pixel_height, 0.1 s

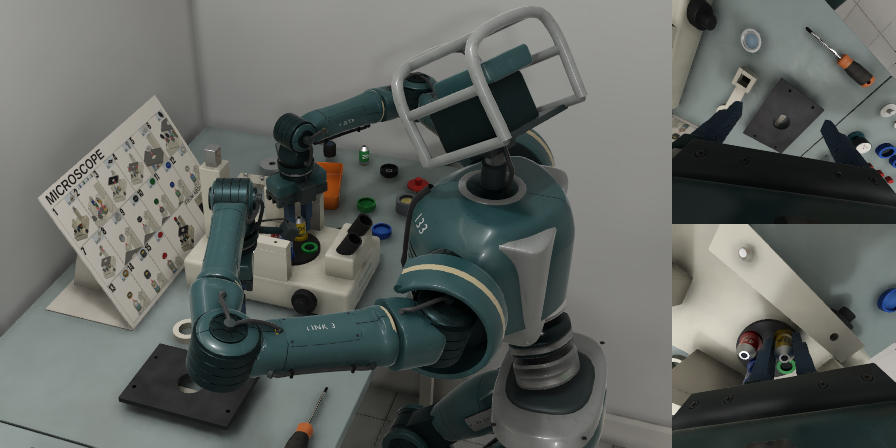R -88 1058 1540, 0 100 0, 83 0 56, 23. L -167 980 1199, -1 100 0, 6 0 -100, 110. Base. Camera 1161, -1 56 83, 100 1 0

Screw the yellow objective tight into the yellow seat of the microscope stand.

R297226102500556500477 L240305180 B500500500
